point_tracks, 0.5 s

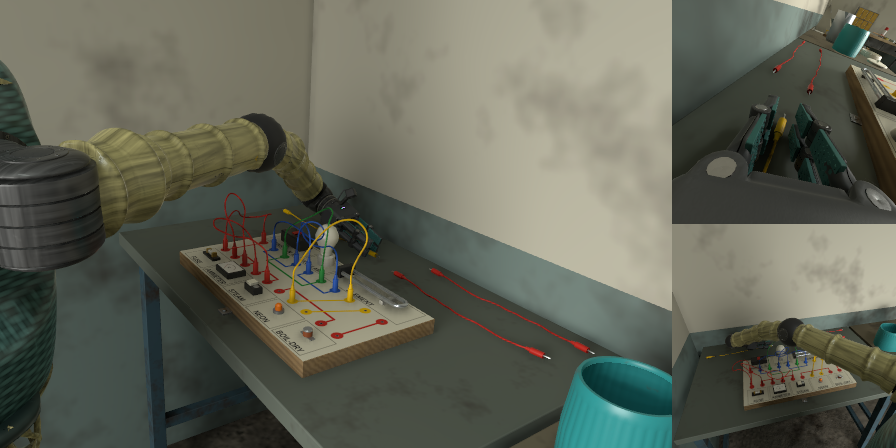R 85 50 1512, 65 59 -48, -69 20 -69, 26. Base. Camera 566, 5 -94 -33
0: (337.7, 215.0, 1.569)
1: (373.9, 240.5, 1.527)
2: (362.3, 244.5, 1.496)
base: (0.000, 0.000, 0.000)

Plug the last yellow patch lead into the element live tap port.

0: (337.7, 216.2, 1.570)
1: (370.7, 242.9, 1.520)
2: (365.6, 244.6, 1.506)
